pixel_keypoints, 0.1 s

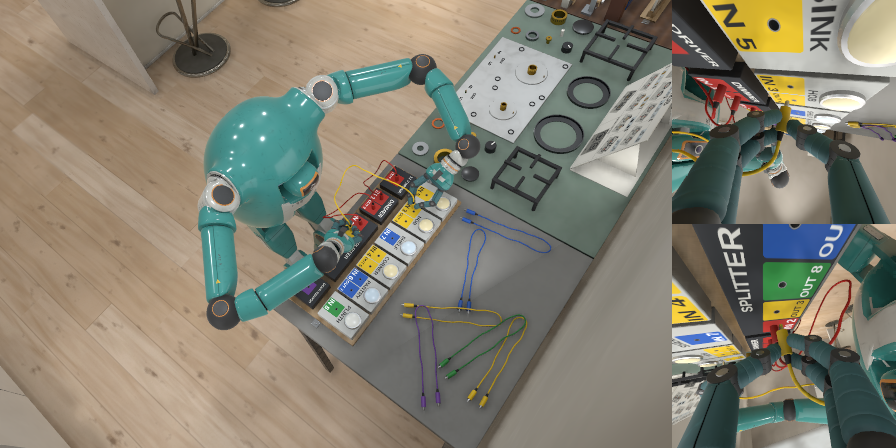R 46 11 1588, 33 -36 87, -90 -41 17, 3, tips 0 -10 144, 12 11 146, -12 8 146. L 250 -66 1600, -61 70 38, 63 71 -30, 4, tips 0 10 145, 12 -10 146, -12 -10 146. Base. Camera 1475, -13 -47 -87

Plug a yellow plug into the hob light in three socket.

R501526500516505500511502499t500514493i500489495m500488495 L604425500579469501576465499t500485493i500512495m500511496 B500500500
